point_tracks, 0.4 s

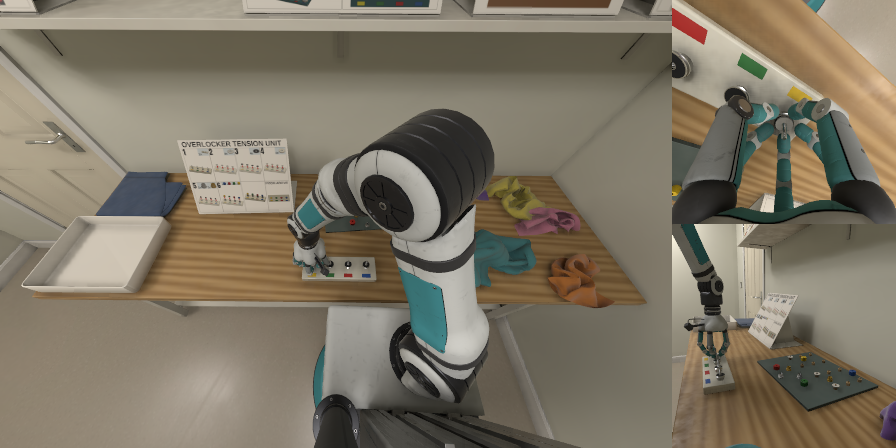R -84 137 794, 0 56 83, -93 -31 21, 29, tips 0 -23 146, 21 -7 146, 13 18 145, -13 18 145, -21 -7 146. Camera 782, 0 -57 -82
0: (308.0, 245.3, 0.695)
1: (317.6, 264.1, 0.789)
2: (305.1, 259.3, 0.799)
3: (0.000, -0.023, 0.146)
4: (0.021, -0.007, 0.146)
5: (0.013, 0.018, 0.145)
6: (-0.013, 0.018, 0.145)
7: (-0.021, -0.007, 0.146)

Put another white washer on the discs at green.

0: (308.0, 245.0, 0.693)
1: (317.9, 264.0, 0.787)
2: (304.8, 258.9, 0.797)
3: (0.000, -0.023, 0.147)
4: (0.022, -0.007, 0.146)
5: (0.014, 0.019, 0.146)
6: (-0.014, 0.019, 0.146)
7: (-0.023, -0.008, 0.147)
